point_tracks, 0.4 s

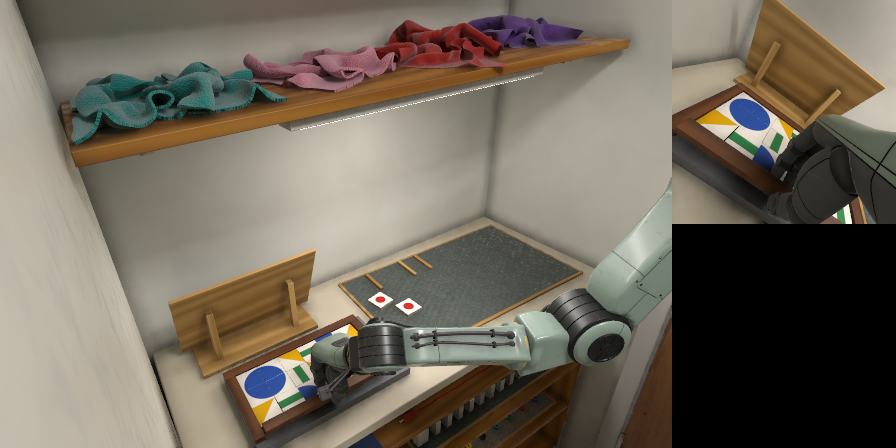R -9 337 880, 0 84 54, -51 -46 72, 16, tips 19 37 149, 31 72 150, 8 72 150, -14 51 67. Camera 769, -6 -88 -48
0: (330.2, 347.5, 0.816)
1: (334.8, 394.6, 0.867)
2: (326.0, 381.6, 0.893)
3: (0.019, 0.037, 0.149)
4: (0.031, 0.072, 0.150)
5: (0.008, 0.072, 0.150)
6: (-0.014, 0.051, 0.067)

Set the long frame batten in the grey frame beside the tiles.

0: (329.9, 349.9, 0.817)
1: (332.7, 393.6, 0.874)
2: (327.6, 386.0, 0.889)
3: (0.021, 0.054, 0.144)
4: (0.030, 0.062, 0.147)
5: (0.008, 0.064, 0.146)
